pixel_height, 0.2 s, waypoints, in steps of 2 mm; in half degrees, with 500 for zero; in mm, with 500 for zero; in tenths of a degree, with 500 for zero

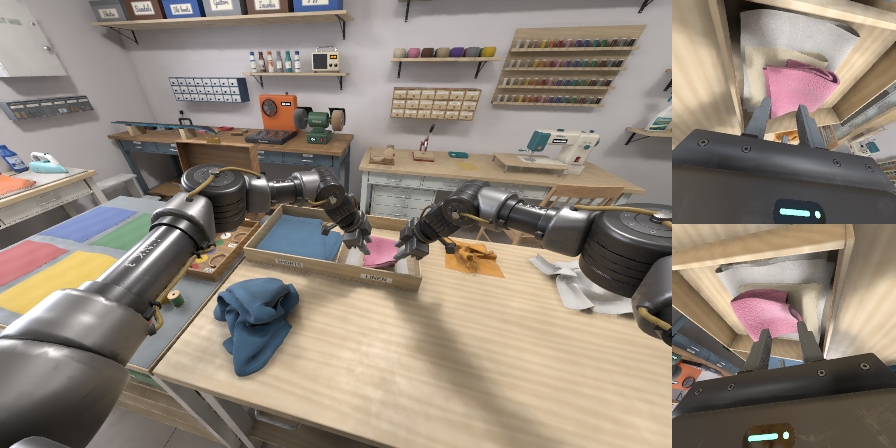R 200 480 541, -32 86 40, -21 34 -91, 36. L 103 479 565, 47 86 21, 21 -34 92, 36. Base. Camera 1450, 0 57 82, 100 0 0

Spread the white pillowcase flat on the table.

R413250514485503493518 L354241514490498514518 B500500500
